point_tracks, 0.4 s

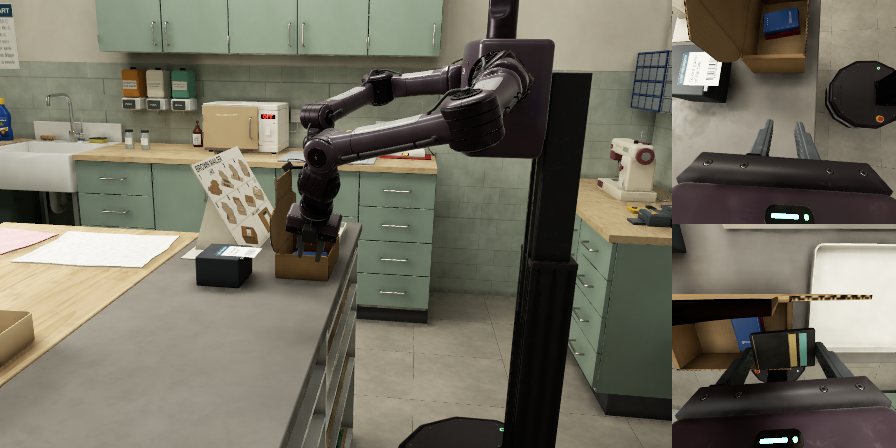R -51 -16 1646, -1 96 26, 5 -26 96, 87. L -59 66 1307, -13 71 69, 97 24 -7, 30. Base. Camera 517, 2 -97 -26
0: (317.1, 175.6, 1.614)
1: (315.5, 222.4, 1.594)
2: (318.4, 212.9, 1.697)
10: (314.1, 213.8, 1.224)
11: (319.5, 255.2, 1.305)
12: (297.8, 249.7, 1.309)
base: (0.000, 0.000, 0.000)

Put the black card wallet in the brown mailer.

0: (311.0, 198.0, 1.554)
1: (309.8, 246.4, 1.537)
2: (311.7, 236.2, 1.631)
10: (314.7, 213.5, 1.224)
11: (320.0, 254.9, 1.305)
12: (298.3, 249.4, 1.309)
